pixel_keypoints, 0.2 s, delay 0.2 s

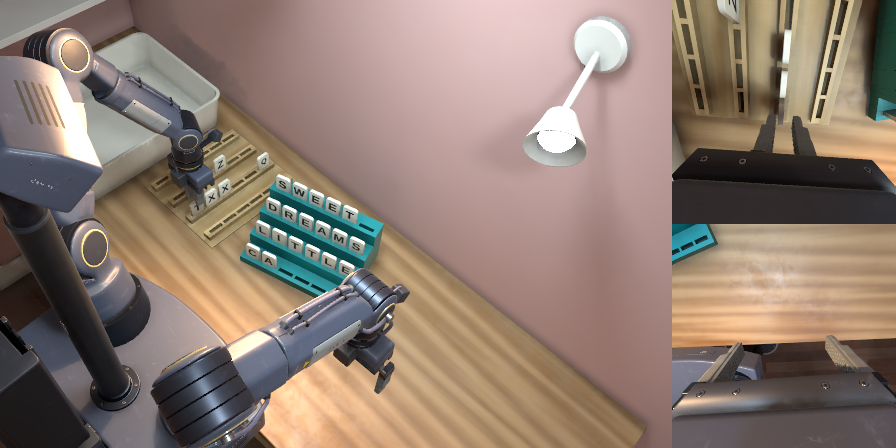R 31 242 1146, -6 60 80, 75 56 -36, 110. L -339 -66 1592, -6 60 80, 72 58 -38, 21. Base. Camera 1342, 6 -59 -80

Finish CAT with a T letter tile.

R523658500 L354406503365463503354448503 B500500500
